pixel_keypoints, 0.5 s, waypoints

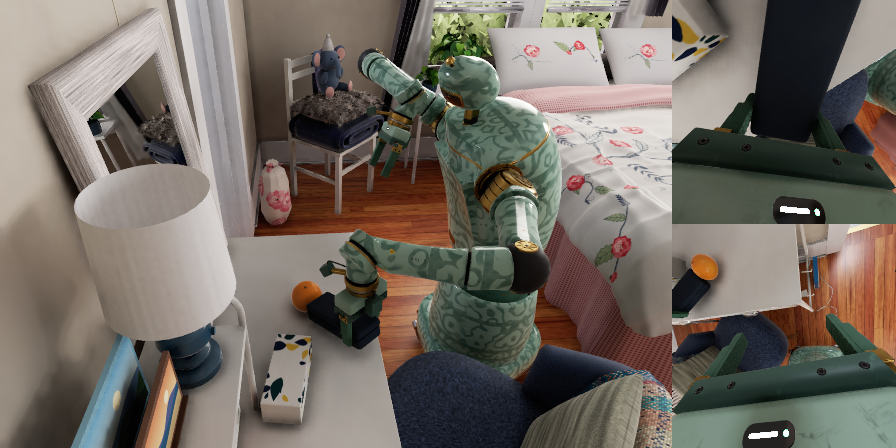R 123 -162 1253, -39 88 28, -19 -37 91, 110. L 54 230 962, 1 84 54, 73 -38 57, 71. Camera 797, 1 -82 -57

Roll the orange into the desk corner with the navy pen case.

R560354500 L514583519527630515501659521
